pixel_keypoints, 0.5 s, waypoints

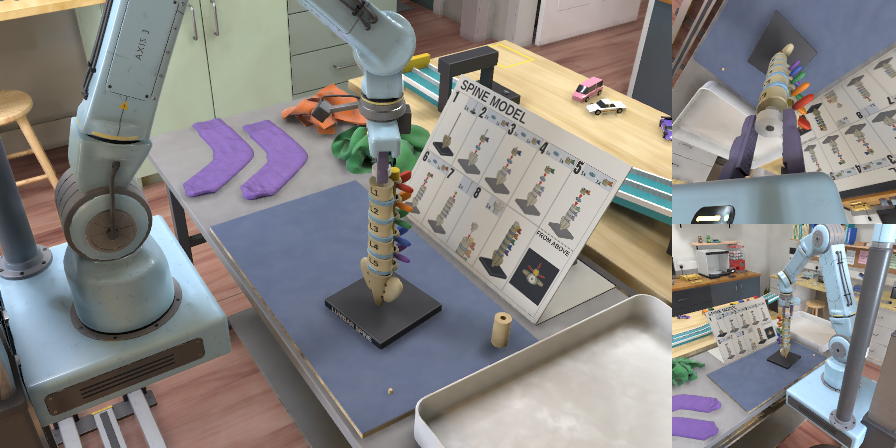R 70 -94 1101, 2 81 58, -2 -58 81, 28. Base. Camera 871, -2 -82 -58

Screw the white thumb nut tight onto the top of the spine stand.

R553311500547419513555413487 B500500500
